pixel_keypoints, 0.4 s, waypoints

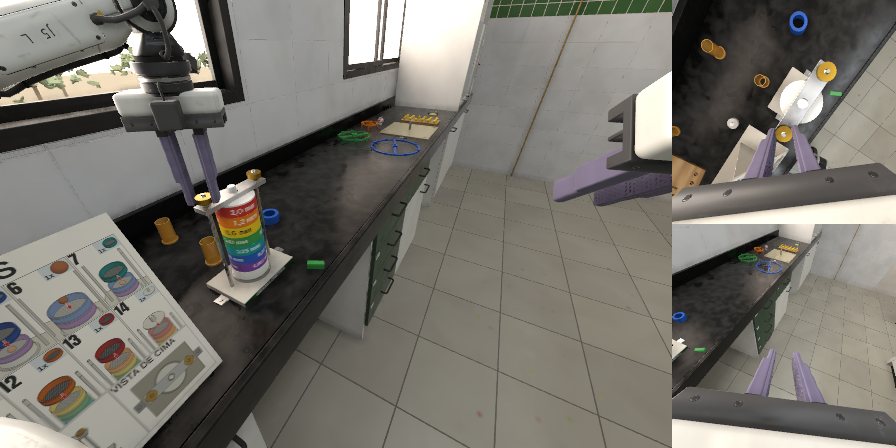R 281 -37 297, 17 14 98, 97 13 -19, 30. L -233 -50 462, 0 83 56, 98 -12 18, 29. Base. Head 25 34. Camera 1365, 0 -83 -56

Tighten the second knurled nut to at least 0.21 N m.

R868381502 L345351502374461469361450534 B500500500 E499500
